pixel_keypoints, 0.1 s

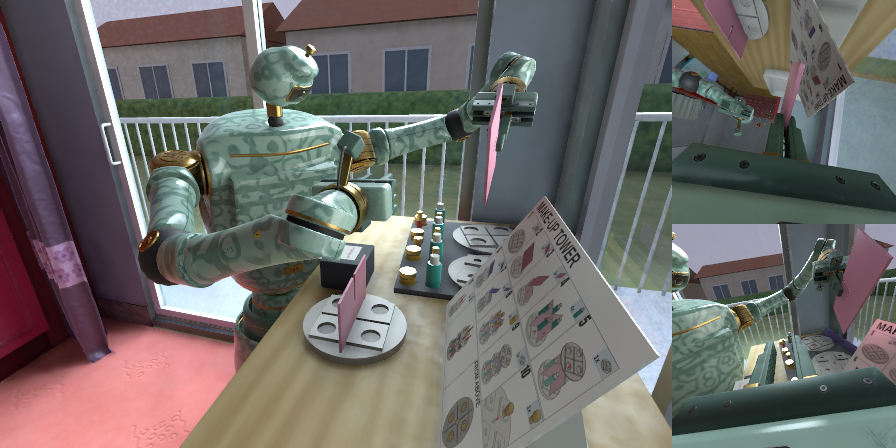R 68 -70 581, 44 -36 82, 89 7 -45, 23. L 297 -151 661, -38 81 -45, 88 16 -44, 4. Base. Camera 469, -4 -93 -37

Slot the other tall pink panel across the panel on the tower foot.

R531489496548435481574437478 L646326497639379482628379479 B500500500
